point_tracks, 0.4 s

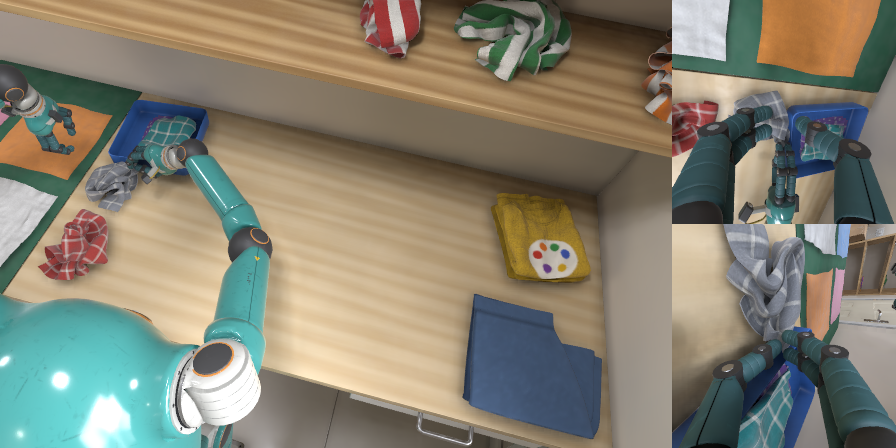R -533 -159 1255, -82 4 58, -47 -63 -62, 0, tips 0 -11 147, 12 6 148, -12 6 148. L -660 -210 1154, -3 30 95, 16 -94 30, 25, tips 0 22 146, 12 -21 147, -12 -21 147. Base. Camera 1842, 6 -53 -84
0: (162.8, 158.3, 1.186)
1: (138.4, 166.1, 1.261)
2: (132.9, 160.9, 1.249)
3: (0.000, -0.011, 0.147)
4: (0.012, 0.006, 0.148)
5: (-0.012, 0.006, 0.148)
10: (38.6, 112.3, 1.039)
11: (69.6, 129.7, 1.161)
12: (63.6, 146.0, 1.147)
13: (0.000, 0.022, 0.146)
14: (0.012, -0.021, 0.147)
15: (-0.012, -0.021, 0.147)
base: (0.000, 0.000, 0.000)

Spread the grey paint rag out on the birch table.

0: (162.2, 157.8, 1.183)
1: (137.8, 165.7, 1.258)
2: (132.3, 160.4, 1.245)
3: (0.000, 0.024, 0.126)
4: (0.012, -0.018, 0.133)
5: (-0.012, -0.022, 0.132)
10: (38.6, 112.3, 1.039)
11: (69.6, 129.7, 1.160)
12: (63.6, 145.9, 1.147)
14: (0.012, -0.021, 0.146)
15: (-0.012, -0.020, 0.147)
